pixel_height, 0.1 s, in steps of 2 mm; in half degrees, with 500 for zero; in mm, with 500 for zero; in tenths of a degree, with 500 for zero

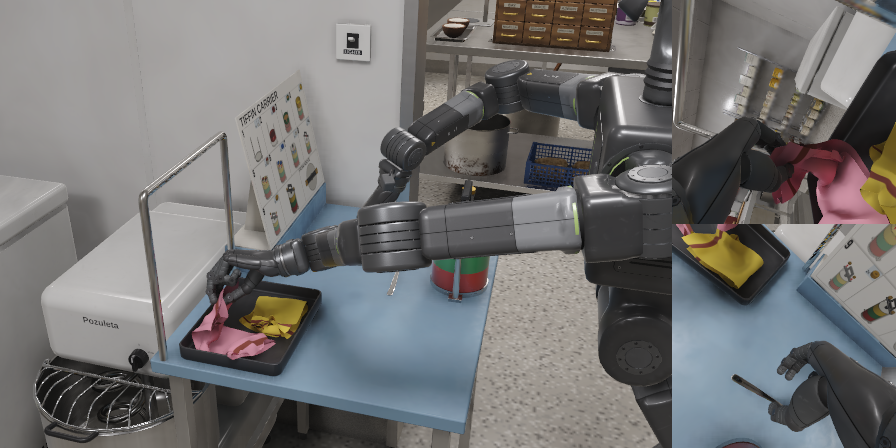R 107 740 1355, 36 93 -11, -89 37 27, 39, tips 14 20 124, 24 74 125, 6 74 125, -10 41 66, -22 39 59. L -213 721 1117, -59 75 -29, 78 44 -44, 0, tips 15 -41 123, 23 -53 125, 6 -53 125, -10 -43 56, -22 -42 51. Base. Camera 1642, 0 45 89, 100 0 0

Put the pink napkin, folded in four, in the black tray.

R385246451500500500499t500500500i500500500m500499500r500500499l500500499 L221302458501500503500t501489496i499505498m500506497r500500500l500500500 B500500500
